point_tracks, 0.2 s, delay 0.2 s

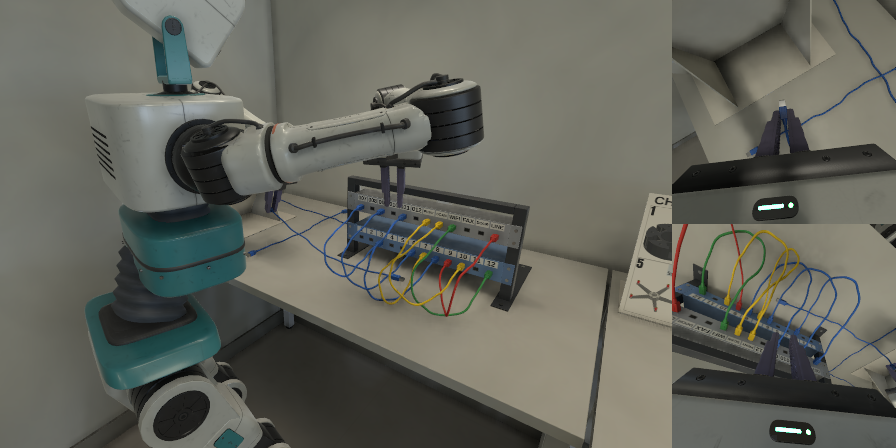R 144 -58 934, 12 73 67, -95 -10 28, 20. L -217 -55 1250, -24 66 71, 86 -19 47, 13. Base. Camera 530, 0 -93 -36
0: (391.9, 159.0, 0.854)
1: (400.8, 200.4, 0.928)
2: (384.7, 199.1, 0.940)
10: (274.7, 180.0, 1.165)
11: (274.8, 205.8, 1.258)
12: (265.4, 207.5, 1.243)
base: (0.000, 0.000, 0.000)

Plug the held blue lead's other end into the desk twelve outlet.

0: (357.5, 149.5, 0.909)
1: (362.5, 193.6, 0.973)
2: (346.4, 194.6, 0.965)
10: (254.4, 151.4, 1.136)
11: (257.1, 179.6, 1.230)
12: (250.9, 180.1, 1.223)
